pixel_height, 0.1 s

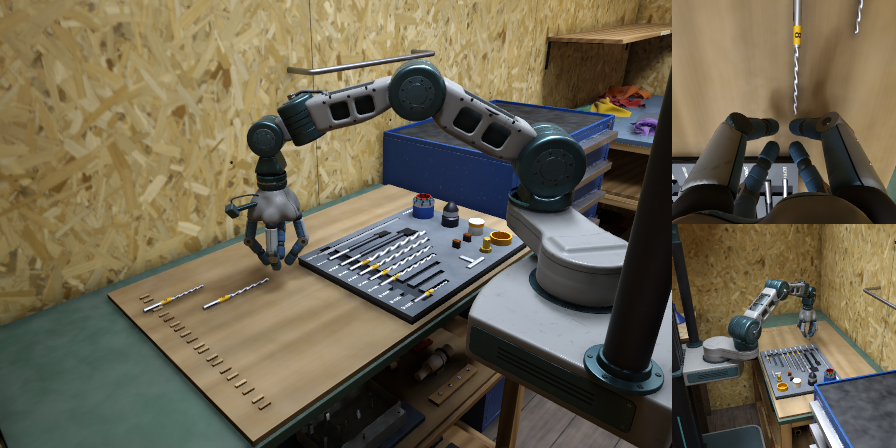R -138 498 923, -1 100 -2, 5 2 100, 26, tips 0 -22 158, 23 0 157, 0 23 158, -22 0 157. Base. Camera 567, -1 42 91, 100 3 0

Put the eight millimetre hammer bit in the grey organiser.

R250266069502500499499t500499499i501500501m500501501r500500500 B500500500
